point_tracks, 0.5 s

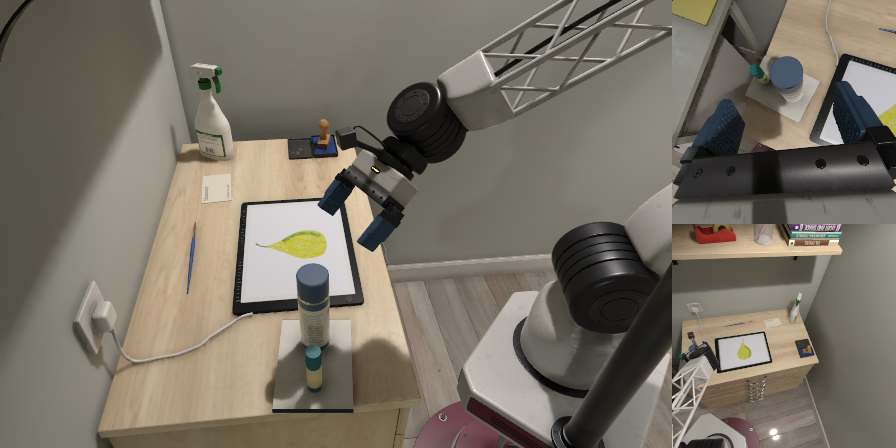R 19 -3 712, -62 78 9, -57 -53 63, 94. Camera 712, 0 -77 -64
0: (397.0, 159.0, 0.700)
1: (370.6, 241.6, 0.676)
2: (326.9, 202.5, 0.747)

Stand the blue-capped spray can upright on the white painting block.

done
